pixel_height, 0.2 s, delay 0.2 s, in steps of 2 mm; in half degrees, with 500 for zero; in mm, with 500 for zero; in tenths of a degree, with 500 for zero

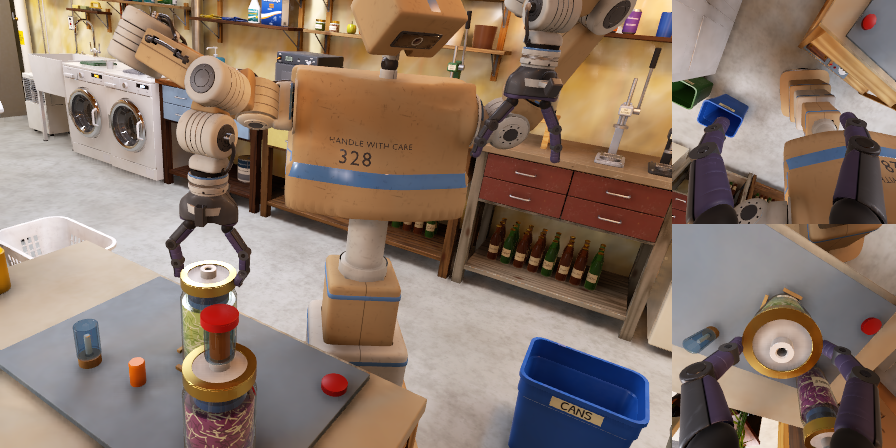R -174 406 701, 0 100 0, 99 0 -13, 84, tips 0 -53 146, 0 48 146. L 343 189 843, 0 100 0, -100 0 -7, 126, tips 0 75 146, 0 -74 147. Base. Camera 1429, 4 39 92, 100 -9 0

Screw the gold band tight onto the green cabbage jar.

R208274511500602500485t500512500i500484499 L516152620 B500500500
